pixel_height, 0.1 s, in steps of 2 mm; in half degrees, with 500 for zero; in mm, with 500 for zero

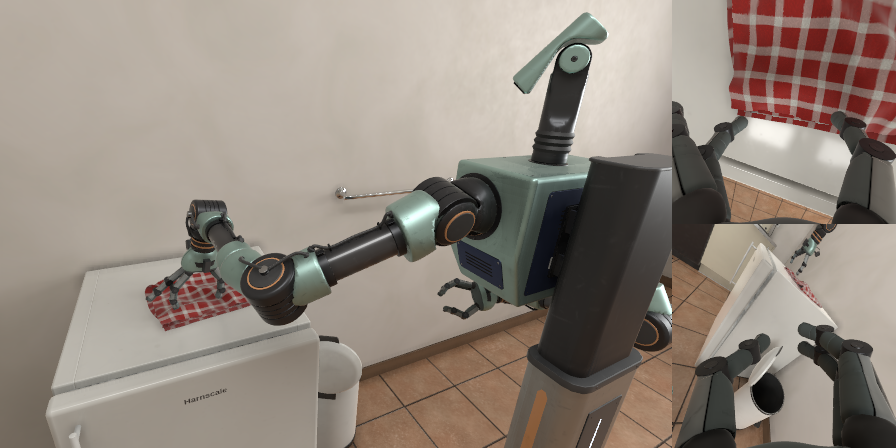R 348 575 921, -98 12 -13, -17 -70 69, 30, tips 0 -24 145, 12 23 147, -12 23 146. L -338 514 798, -23 97 3, 76 16 63, 122, tips 0 62 146, 12 -103 128, -12 -49 147. Camera 1419, 1 35 94, 100 -4 0

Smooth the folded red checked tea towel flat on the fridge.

R445299422500500500501t500500500i500501499m500500500 L188298452509499489499t500500500i500500500m500500500
